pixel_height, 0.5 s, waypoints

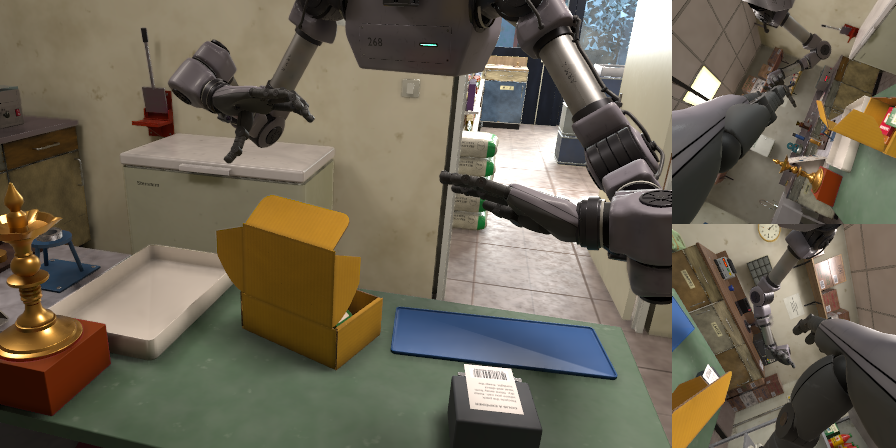R -115 220 994, 35 69 -64, 86 -50 -7, 96, tips 15 -37 107, 29 132 105, 5 133 105, -19 133 101, -45 124 83. L 198 290 698, -76 65 7, 42 57 -71, 30, tips 56 -104 75, 30 -143 97, 5 -153 102, -20 -145 98, -44 -122 85. Base. Camera 607, 1 35 94, 100 -3 0

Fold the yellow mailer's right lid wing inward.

R268143387500500500500t500500500i500500500m500500500r500500500l500501498 L473246318500500500499t501501500m500500500r500501500l500500500 B490582324
